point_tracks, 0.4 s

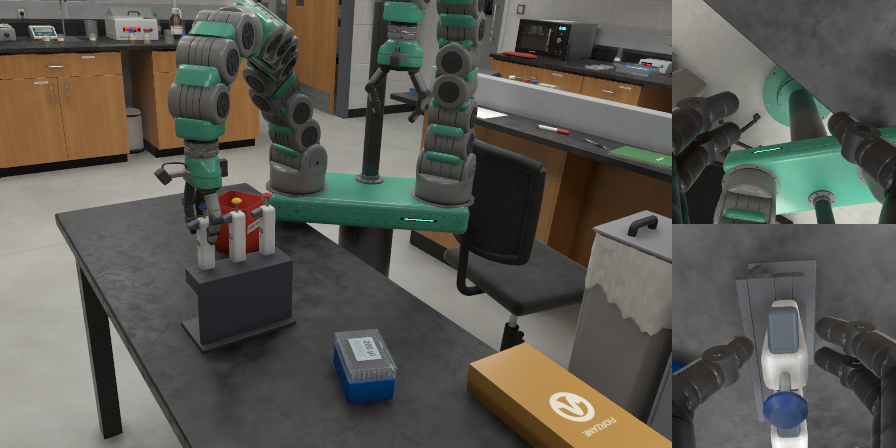R -244 12 1066, -5 92 40, -57 -35 75, 40, tips 0 -29 145, 12 28 146, -12 28 146. L 125 -236 1204, -5 92 40, -95 -16 25, 60, tips 0 39 145, 12 -38 146, -12 -38 146. Camera 678, 5 -92 -40
0: (201.5, 168.1, 1.018)
1: (210.7, 235.5, 1.044)
2: (198.0, 223.8, 1.088)
3: (0.000, -0.029, 0.145)
4: (0.012, 0.028, 0.146)
5: (-0.012, 0.028, 0.146)
10: (400.0, 52.2, 1.157)
11: (376.1, 109.0, 1.214)
12: (413.2, 113.3, 1.194)
13: (0.000, 0.039, 0.145)
14: (0.012, -0.038, 0.146)
15: (-0.012, -0.038, 0.146)

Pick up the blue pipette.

0: (201.5, 168.1, 1.019)
1: (209.2, 234.1, 1.049)
2: (199.3, 225.0, 1.083)
3: (0.000, -0.022, 0.145)
4: (0.012, 0.021, 0.146)
5: (-0.012, 0.021, 0.146)
10: (400.0, 52.2, 1.157)
11: (376.0, 109.0, 1.214)
12: (413.3, 113.3, 1.194)
13: (0.000, 0.039, 0.146)
